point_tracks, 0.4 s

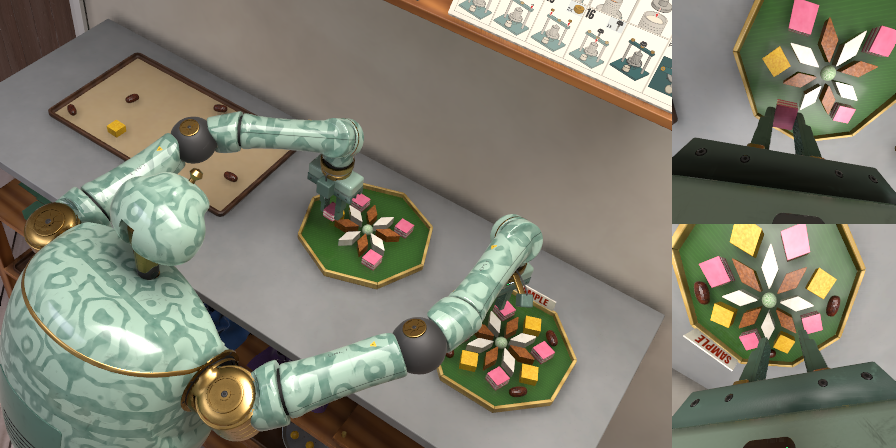R 305 165 1614, -8 67 74, -87 31 -38, 40. L -9 -31 1753, -8 66 75, 79 50 -35, 26. Base. Camera 1377, 8 -66 -74
0: (503.6, 268.5, 1.525)
1: (501.2, 301.1, 1.625)
2: (476.8, 311.6, 1.602)
10: (335.5, 169.0, 1.664)
11: (339.5, 213.9, 1.745)
12: (322.5, 203.3, 1.762)
base: (0.000, 0.000, 0.000)

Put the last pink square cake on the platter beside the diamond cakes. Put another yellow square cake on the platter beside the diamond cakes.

0: (503.2, 268.0, 1.525)
1: (501.3, 300.7, 1.625)
2: (476.8, 311.3, 1.603)
10: (334.6, 171.1, 1.668)
11: (338.4, 215.6, 1.750)
12: (322.0, 205.4, 1.766)
